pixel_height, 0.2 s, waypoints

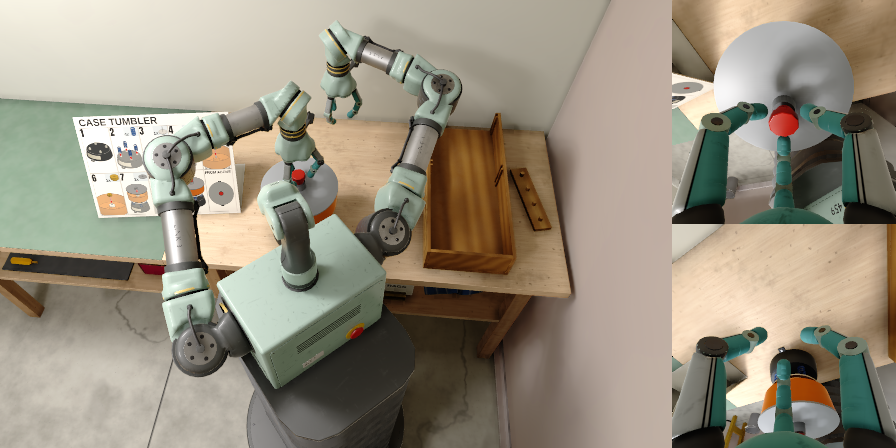R -10 1019 1059, 0 100 0, 48 0 -88, 44, tips 0 -30 147, 26 15 147, -26 15 146. L -112 998 821, 0 100 0, 99 1 14, 43, tips 0 30 146, 26 -15 147, -25 -15 146. Base. Camera 1238, -1 83 56, 100 2 0

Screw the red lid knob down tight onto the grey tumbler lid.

R338112220500500500501t500499500i500500500m499501500 L297174240501377500499t500500500i500500500m500500500 B500500501
